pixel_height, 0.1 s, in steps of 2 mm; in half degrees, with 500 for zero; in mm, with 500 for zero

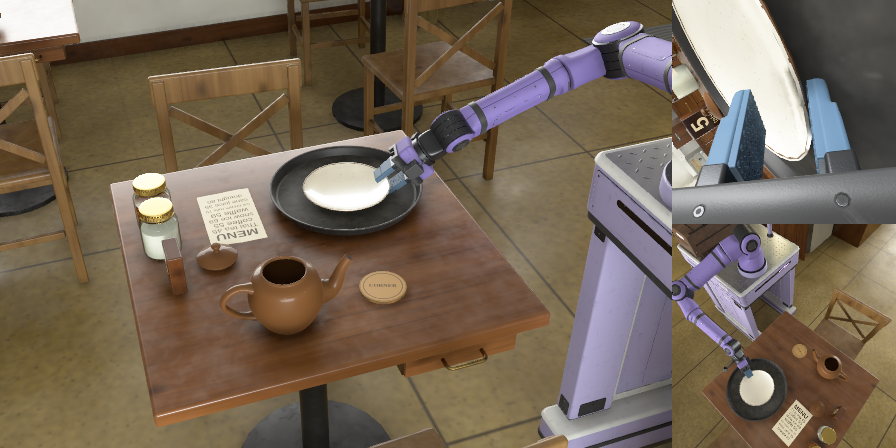R 91 1016 1559, -77 64 -5, 64 77 4, 31. Camera 1798, -1 59 81, 100 2 0

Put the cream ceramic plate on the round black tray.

R389177393500500499501
